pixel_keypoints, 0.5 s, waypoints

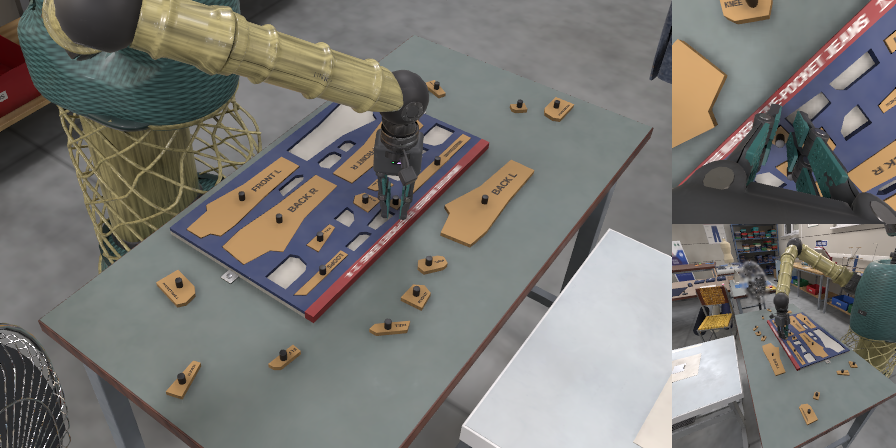R 107 -39 1411, 1 71 70, -99 -9 10, 20. Base. Camera 996, -1 -71 -71

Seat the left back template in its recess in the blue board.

R562373487571453487546450488 B500500500
